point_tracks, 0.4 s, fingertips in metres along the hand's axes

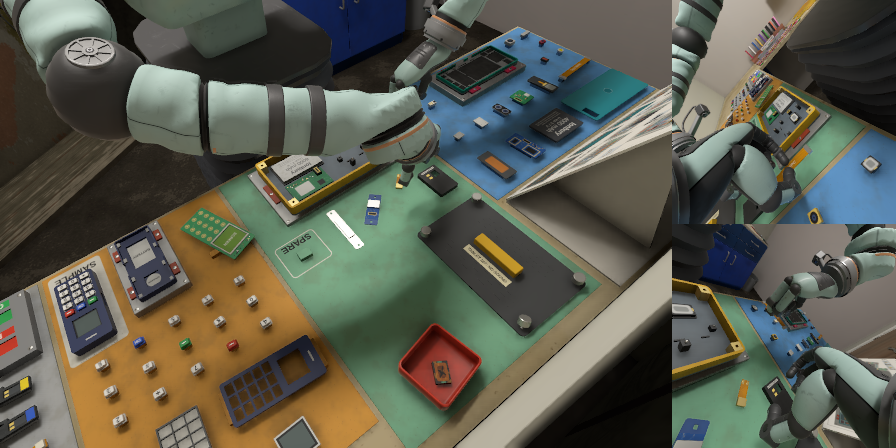R 129 -88 622, 12 54 83, 60 -71 37, 25, tips 13 14 90, 13 66 91, 6 36 62. L 124 -200 685, 9 59 80, 82 -50 28, 1, tips 15 -28 91, 16 -46 92, 5 -36 58. Base. Camera 500, -9 -59 -80
0: (422.2, 107.6, 0.522)
1: (409.8, 176.8, 0.614)
2: (424.6, 158.0, 0.631)
3 thumb: (0.013, 0.014, 0.090)
4 index: (0.013, 0.066, 0.091)
5 middle: (0.006, 0.036, 0.062)
10: (411.1, 41.1, 0.589)
11: (411.0, 105.1, 0.688)
12: (401.9, 110.1, 0.682)
13 thumb: (0.015, -0.028, 0.091)
14 index: (0.016, -0.046, 0.092)
15 middle: (0.005, -0.036, 0.058)
base: (0.000, 0.000, 0.000)

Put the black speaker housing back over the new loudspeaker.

0: (443.1, 113.0, 0.536)
1: (427.7, 178.3, 0.630)
2: (448.7, 163.4, 0.640)
3 thumb: (0.013, 0.013, 0.090)
5 middle: (0.005, 0.037, 0.062)
10: (411.2, 41.0, 0.589)
11: (410.9, 105.0, 0.688)
12: (402.1, 109.9, 0.682)
13 thumb: (0.016, -0.032, 0.089)
14 index: (0.016, -0.041, 0.090)
